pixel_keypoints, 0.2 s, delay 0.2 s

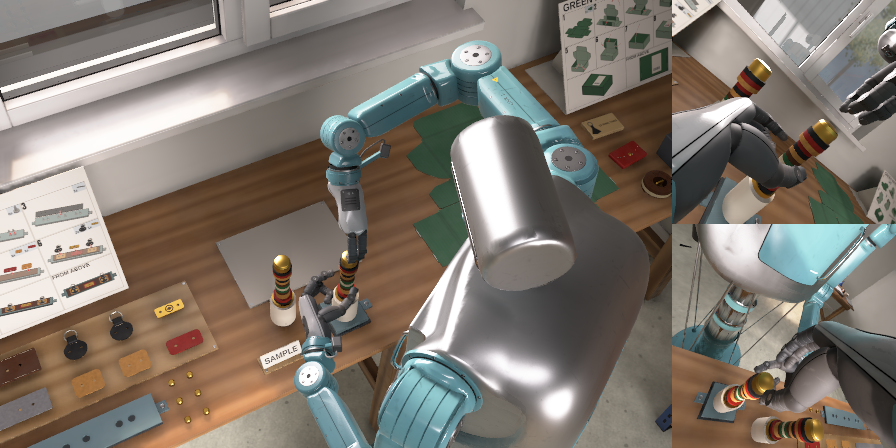R 31 36 1559, -5 58 81, 13 81 -57, 44, tips 15 17 124, 23 76 125, 6 76 125. L 9 121 1626, 64 -58 50, 77 54 -35, 29, tips 15 -16 124, 15 -77 125, 6 -43 74. Base. Camera 1558, 4 -59 -81

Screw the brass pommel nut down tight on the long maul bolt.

R546428512538468510542503512t500499500i500500500m500500500 L469694472518643473500624472t500499500i500500500m500500500 B500500500
